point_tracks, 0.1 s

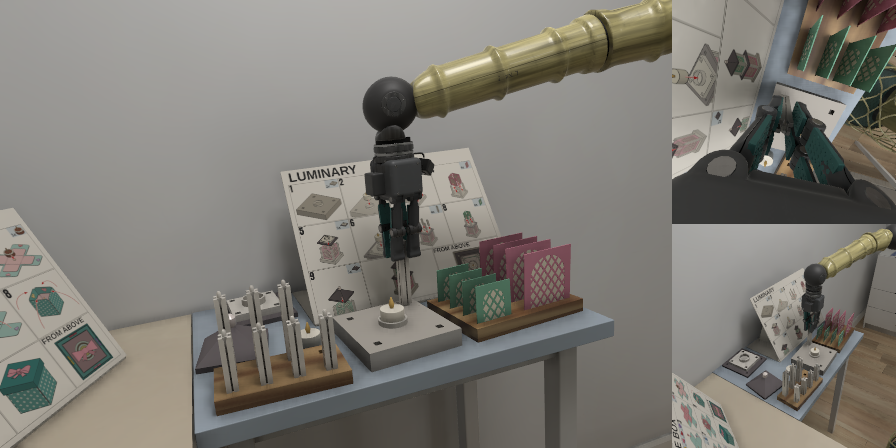R 109 38 778, 10 97 20, 35 16 -92, 15. Camera 335, -10 -97 -20
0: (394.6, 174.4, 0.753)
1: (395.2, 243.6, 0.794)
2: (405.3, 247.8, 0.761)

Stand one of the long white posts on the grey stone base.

0: (395.2, 180.6, 0.756)
1: (396.8, 249.8, 0.793)
2: (404.8, 253.2, 0.767)
